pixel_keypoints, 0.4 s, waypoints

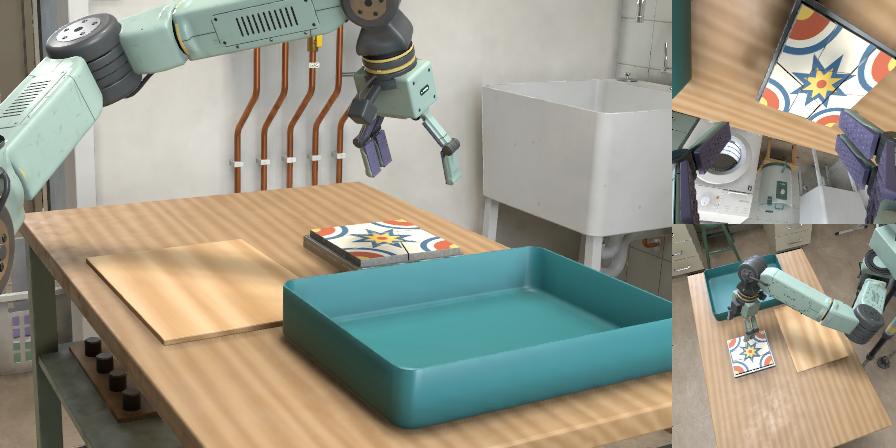R 101 -69 1287, 23 81 53, -78 -17 60, 102. Base. Camera 409, 3 -96 -27

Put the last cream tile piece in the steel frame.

R520283473609379482511401480 B500500500
